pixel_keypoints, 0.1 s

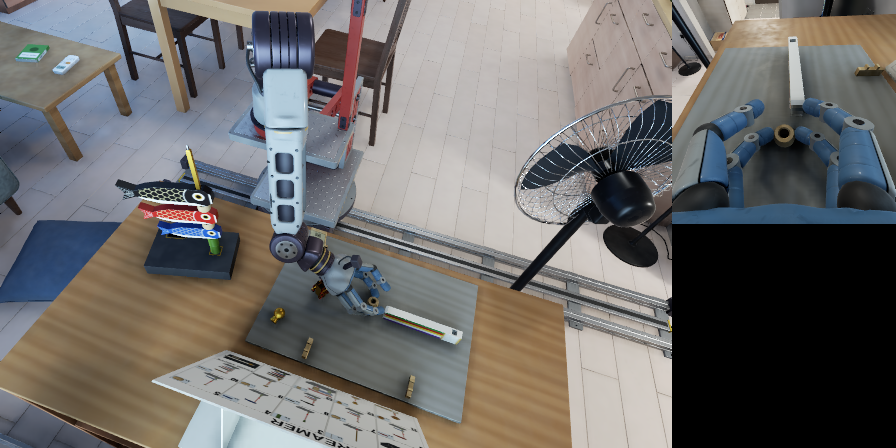R 95 176 916, 77 56 29, -31 73 -61, 42, tips 19 -29 147, 18 29 147, -18 19 145, -18 -19 145. Base. Camera 854, 9 -62 -78

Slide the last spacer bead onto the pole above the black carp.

R500568495t500500500i500500500m500495498r500505498 B500500500
